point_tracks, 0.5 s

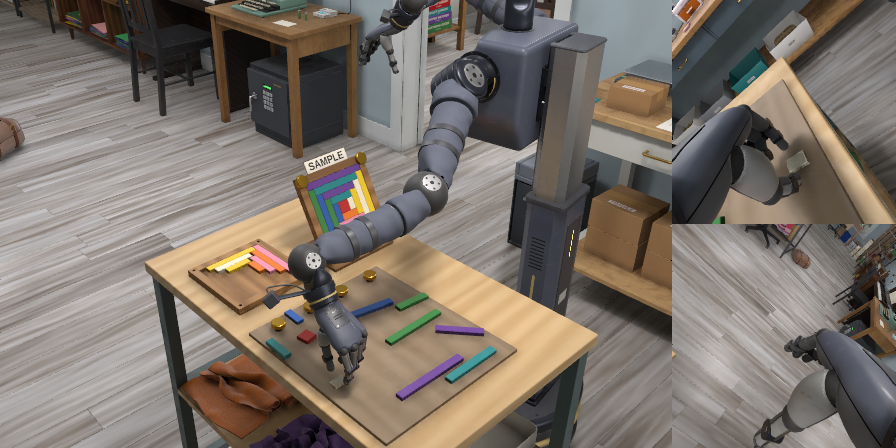R 120 -448 2046, 2 86 51, -76 -32 57, 96, tips 15 -12 123, 21 106 124, 4 106 125, -13 107 122, -28 104 102. L 5 285 1398, 2 85 52, -65 -38 66, 18, tips 15 -24 124, 15 -71 125, 6 -43 74, -10 -40 66, -22 -39 59. Base. Camera 992, -2 -86 -51
0: (378.0, 21.9, 1.986)
1: (394.1, 68.5, 2.014)
2: (361.5, 60.6, 2.079)
3: (0.015, -0.012, 0.123)
4: (0.021, 0.106, 0.124)
5: (0.004, 0.106, 0.125)
6: (-0.013, 0.107, 0.122)
7: (-0.028, 0.104, 0.102)
10: (336.5, 322.1, 1.336)
11: (331.1, 365.7, 1.411)
12: (344.1, 376.0, 1.385)
13: (0.015, -0.024, 0.124)
14: (0.015, -0.071, 0.125)
15: (0.006, -0.043, 0.074)
16: (-0.010, -0.040, 0.066)
17: (-0.022, -0.039, 0.059)
base: (0.000, 0.000, 0.000)

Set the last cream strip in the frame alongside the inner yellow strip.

0: (378.0, 21.8, 1.986)
1: (394.1, 68.4, 2.014)
2: (361.5, 60.6, 2.080)
10: (336.7, 324.1, 1.338)
11: (332.2, 368.6, 1.410)
12: (343.5, 377.5, 1.388)
13: (0.015, -0.029, 0.124)
14: (0.015, -0.067, 0.125)
17: (-0.021, -0.039, 0.059)
